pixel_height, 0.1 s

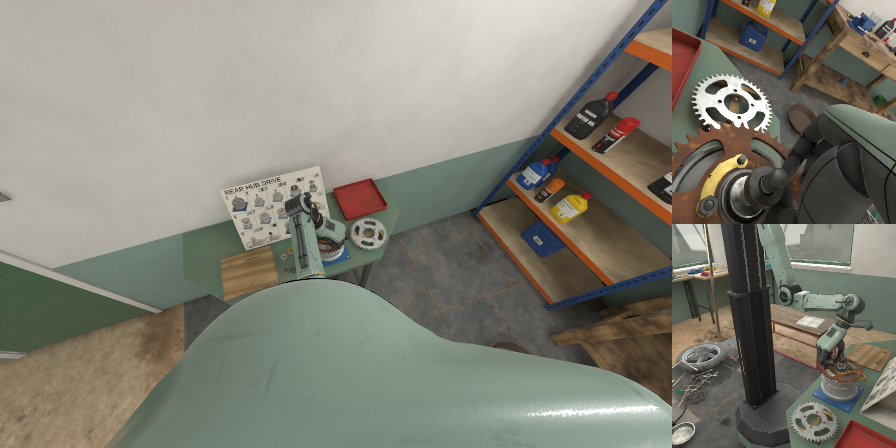R -17 849 458, -9 100 1, 99 9 -11, 5, tips 22 39 128, 24 73 131, 8 53 89, -13 48 79. Base. Head -14 58. Camera 993, 0 84 54, 100 0 0

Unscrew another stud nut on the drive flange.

R331240142500499500497t500502500i500496499m500500500r500500500
